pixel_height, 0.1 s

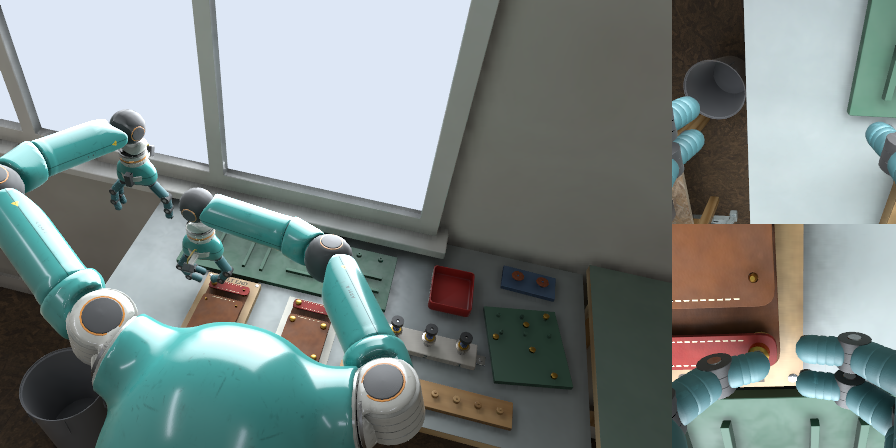R -222 1115 901, 1 100 0, -97 1 23, 15, tips 0 -17 133, 12 15 130, -12 14 130. L -382 1028 1037, -1 100 1, 97 1 -24, 106, tips 0 62 145, 12 -61 147, -12 -61 147. Base. Camera 1158, 5 71 70, 100 -7 0

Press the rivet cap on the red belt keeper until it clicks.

R207277047500500500508t500493505i500500500m500499500 L143206130500500500501t500500500i500500500m500500500 B500500500
